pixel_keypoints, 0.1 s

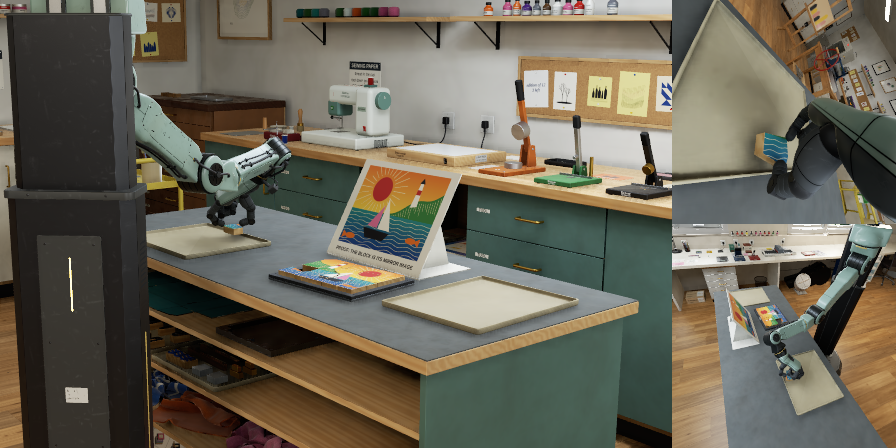R -300 5 2836, -5 83 56, -99 2 -12, 24, tips 22 27 129, 22 85 131, 8 53 77, -13 50 69. Base. Camera 599, 0 -98 -20

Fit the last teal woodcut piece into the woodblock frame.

R396441497401494496391494497t501508498i501492498m500500499r500502499 B500500500
